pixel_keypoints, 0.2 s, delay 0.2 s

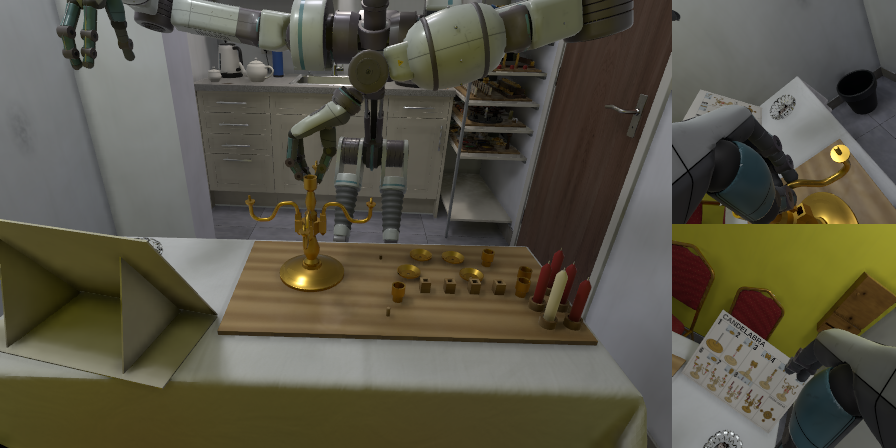R -470 -347 834, -1 89 46, -16 45 -88, 119, tips 21 -14 152, 30 130 154, 6 130 155. L -53 -111 921, -2 93 38, 100 3 -1, 3, tips 22 -46 153, 33 -69 155, 10 -69 154. Base. Camera 565, 1 -89 -46

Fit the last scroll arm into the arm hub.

R257150500i500500500m500500500 L475351497479430501472431500t504474490i498514495m498511494 B500500500
